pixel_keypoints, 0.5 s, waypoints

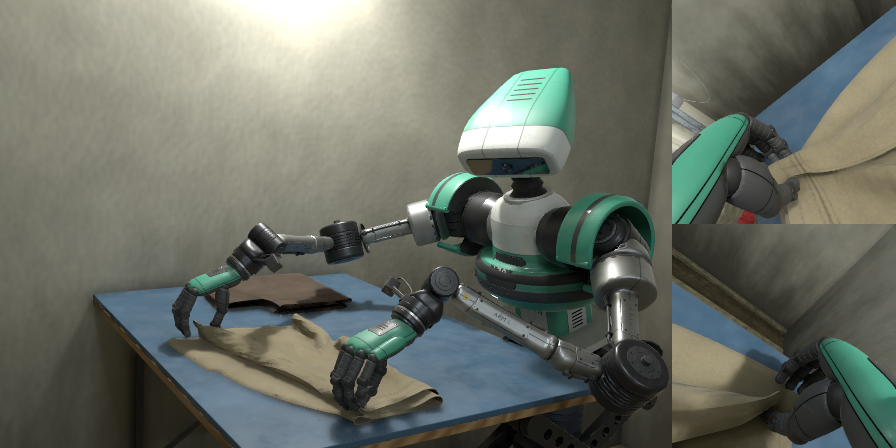R -269 208 1438, -23 97 7, -87 -18 -47, 30, tips 15 24 125, 21 69 125, 4 69 125, -13 69 121, -28 72 110. L 29 271 1140, -21 98 5, 84 15 53, 19, tips 16 -32 123, 21 -66 124, 4 -67 124, -12 -64 121, -28 -66 109. Base. Camera 1270, 5 -99 -15

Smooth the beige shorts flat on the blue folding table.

R364571492362662491340658493t500500500i500500500m500501500r500500500l500499500 L523649490519762492495761490t500504501i500499501m500500500r500502500l500501500 B500500500
